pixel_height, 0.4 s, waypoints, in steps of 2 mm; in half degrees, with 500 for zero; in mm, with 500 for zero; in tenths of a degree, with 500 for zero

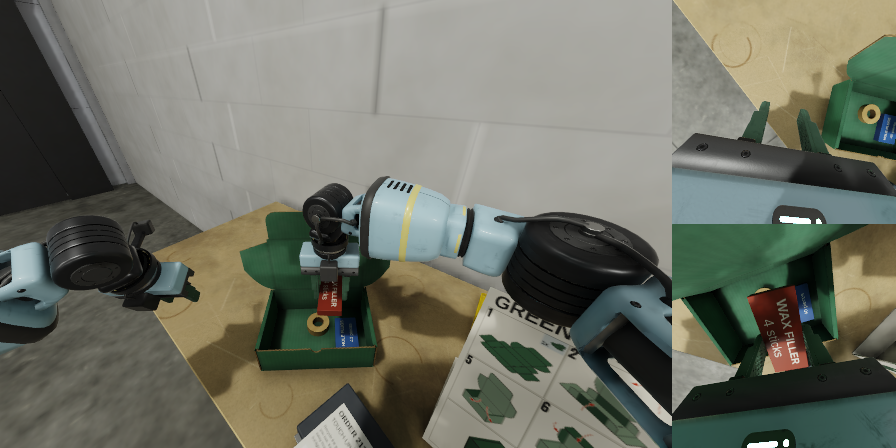R -11 389 354, 0 100 0, 100 0 -4, 49. L -313 365 324, -3 89 45, 100 1 5, 40. Base. Camera 1328, 0 52 86, 100 0 0

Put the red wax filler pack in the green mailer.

R290310443500499501498 L180295481500500501500 B500500500
